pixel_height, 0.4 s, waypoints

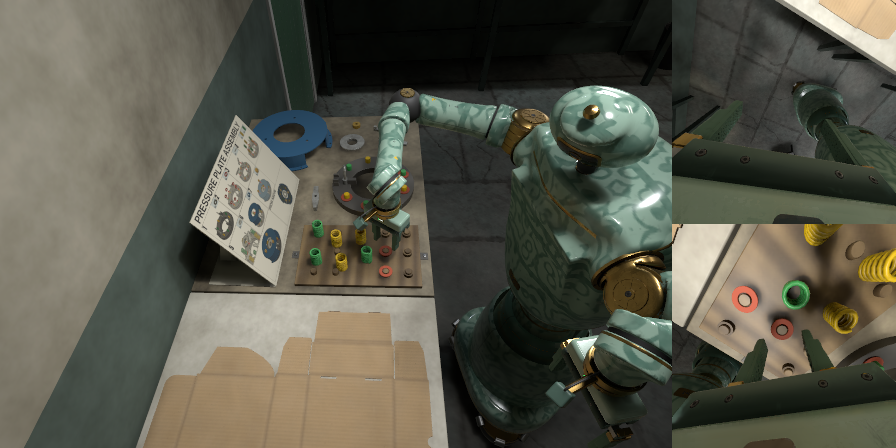R 63 873 691, 0 100 0, -77 0 64, 49. L 323 705 211, 0 100 0, -14 0 99, 110. Base. Camera 925, -6 75 66, 100 8 0

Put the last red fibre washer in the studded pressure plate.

R385248021500500501500 L576402221 B500500500
